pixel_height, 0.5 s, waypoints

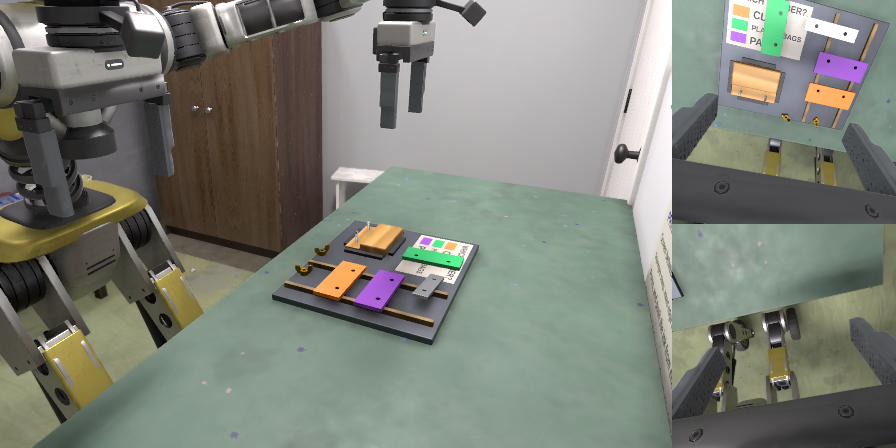R -207 153 439, 0 100 0, -44 0 -90, 110. L 97 141 711, 0 100 0, -44 0 -90, 110. Base. Camera 397, 0 41 91, 100 0 0

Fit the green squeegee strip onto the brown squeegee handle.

R114180244 L402111256 B518500479
